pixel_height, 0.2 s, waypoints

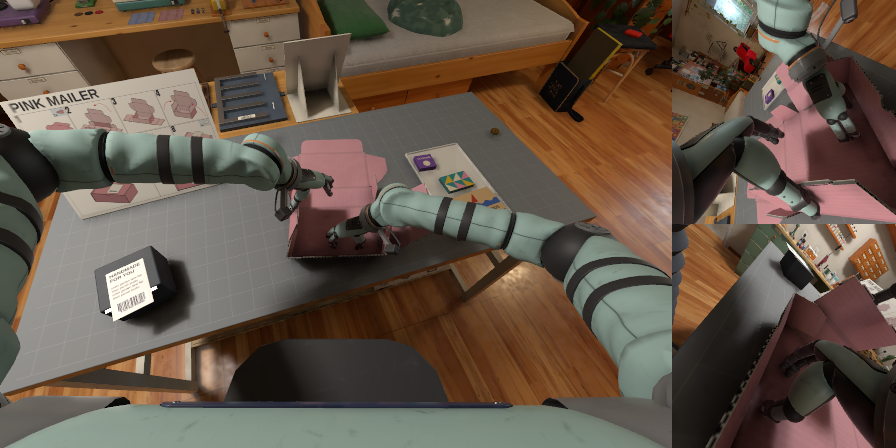R 27 612 332, -1 100 0, -99 -1 14, 44, tips 13 12 104, 17 70 105, 4 67 105. L -56 494 388, -11 99 12, -84 -3 -54, 81, tips 12 11 103, 18 -88 105, 3 -88 105. Base. Head 0 55. Camera 626, 0 84 55, 100 0 0

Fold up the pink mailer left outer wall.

R346247004500500499502t500498500i501499500m500502501 L308193152499502499498t501500501i500507500m500510500
